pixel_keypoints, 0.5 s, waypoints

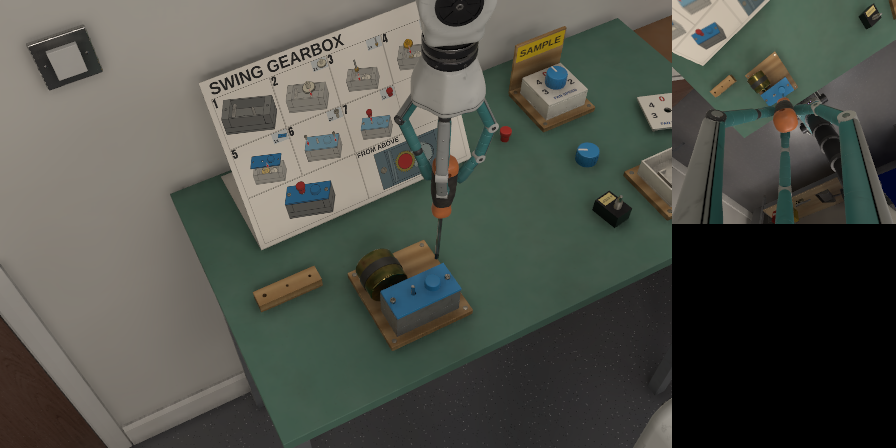R 136 -55 976, 8 62 78, 77 46 -44, 25, tips 0 -21 198, 20 11 199, -10 8 196. Base. Camera 1055, -7 -61 -79

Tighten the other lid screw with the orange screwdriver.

R590334489579444477599430504t500527490i464477482m525484487 B500500500
